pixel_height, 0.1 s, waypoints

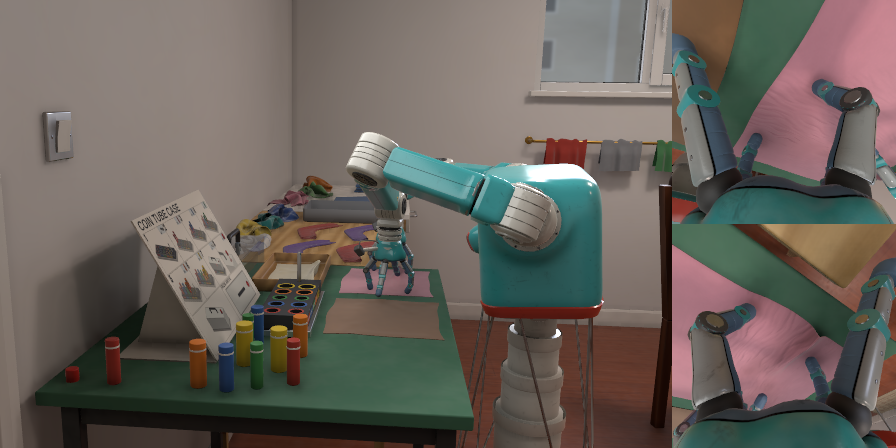R 161 469 1790, 0 100 0, 94 0 -34, 82, tips 0 -47 123, 95 0 110, 0 48 123, -96 0 109. L 141 469 1599, 0 100 1, -94 0 33, 82, tips 0 47 123, 95 0 110, 0 -49 123, -97 0 108. Base. Camera 481, 0 19 98, 100 -1 0

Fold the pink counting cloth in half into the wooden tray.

R389269009501500501482t500506500i501500499m500501500r500500500 L387288009500500499495t500493500i502500499m500498501r501500501 B500500500
